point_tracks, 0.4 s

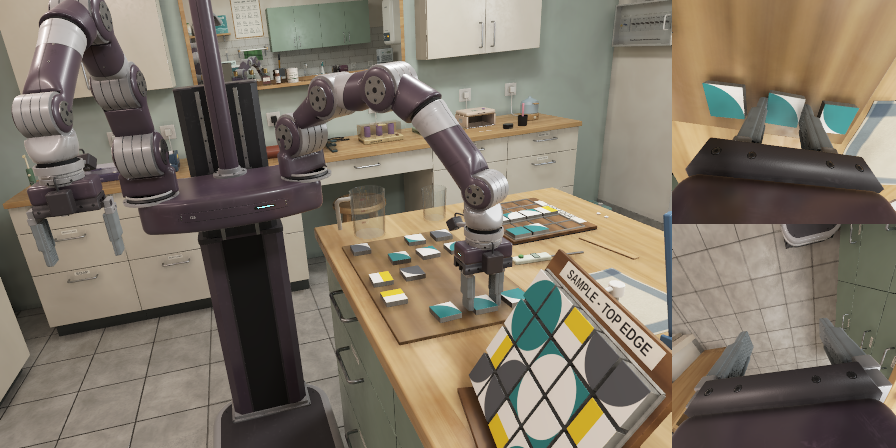R -416 46 789, 9 93 36, 97 -16 18, 94. L 283 147 922, 8 93 36, 97 -15 17, 45. Base. Camera 515, -9 -93 -35
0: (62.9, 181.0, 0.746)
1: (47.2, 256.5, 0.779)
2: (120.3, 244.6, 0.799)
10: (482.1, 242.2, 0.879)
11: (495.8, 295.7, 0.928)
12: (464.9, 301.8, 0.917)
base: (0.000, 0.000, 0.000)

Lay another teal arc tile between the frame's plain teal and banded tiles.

0: (62.9, 180.9, 0.746)
1: (47.2, 256.4, 0.779)
2: (120.3, 244.5, 0.799)
10: (481.6, 239.4, 0.877)
11: (494.4, 293.4, 0.925)
12: (466.3, 299.1, 0.915)
